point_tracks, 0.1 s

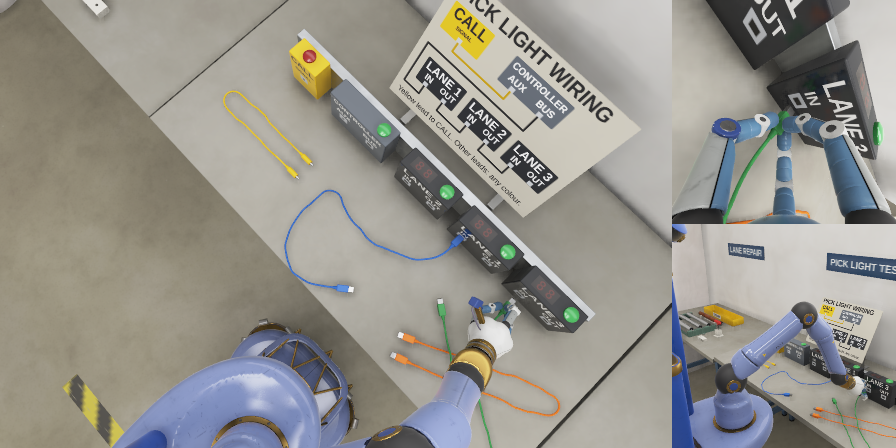R 375 191 1061, 57 -41 72, 82 35 -45, 9, tips 0 -16 145, 6 3 142, -13 8 146. Base. Camera 1143, -1 -17 -98
0: (486.2, 340.8, 0.975)
1: (498.2, 306.4, 1.067)
2: (511.1, 312.1, 1.054)
3: (0.000, -0.016, 0.145)
4: (0.006, 0.003, 0.142)
5: (-0.013, 0.008, 0.146)
base: (0.000, 0.000, 0.000)

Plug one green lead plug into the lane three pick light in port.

0: (489.6, 336.8, 0.977)
1: (503.6, 303.5, 1.067)
2: (512.5, 307.5, 1.058)
3: (0.000, -0.009, 0.142)
5: (-0.007, -0.002, 0.142)
